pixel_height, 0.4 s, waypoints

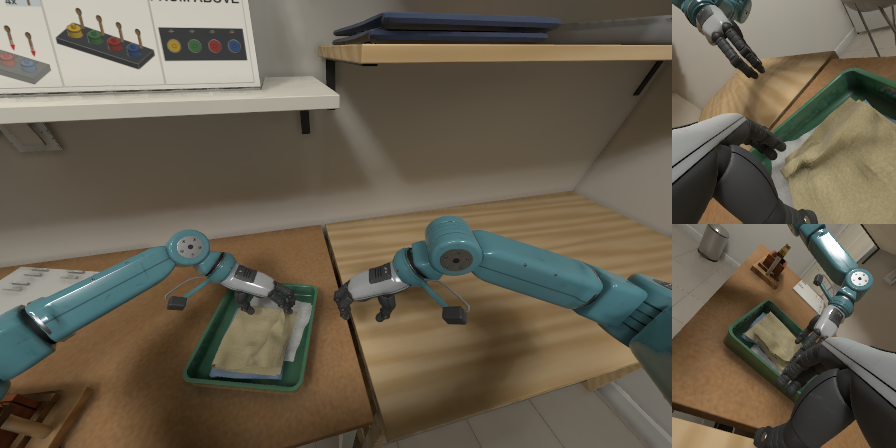R 55 418 241, -5 100 1, -99 -5 12, 50, tips 15 14 124, 21 80 126, 4 79 125. L -163 486 294, 8 100 0, -100 8 -2, 77, tips 16 -8 124, 21 -100 126, 4 -99 125. Base. Head -12 38. Camera 535, 0 62 79, 100 0 0

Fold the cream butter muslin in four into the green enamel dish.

R362313118500500500499t500499500i500500500m500500500 L269307052500500491499t499500501i500500500m500500500 B500501500 E499500
